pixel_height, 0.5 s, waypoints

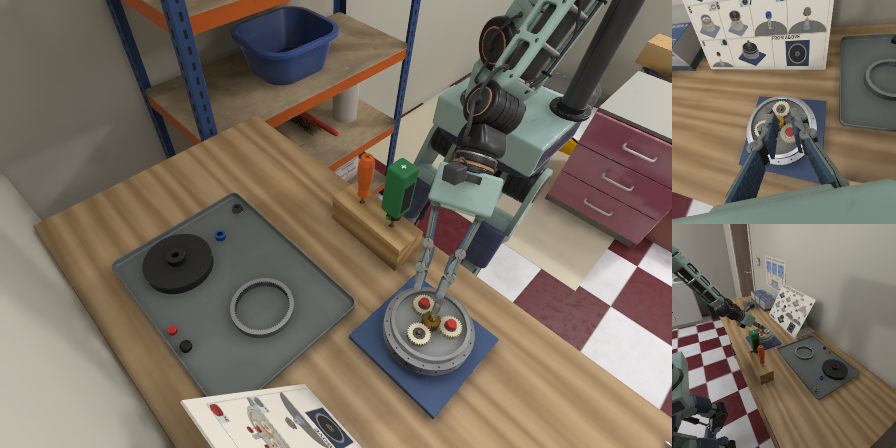R 165 554 348, -29 70 -65, -91 1 41, 22. Base. Camera 697, 2 77 64, 100 -2 0

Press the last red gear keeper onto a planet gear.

R390249227499507500510 B500500500
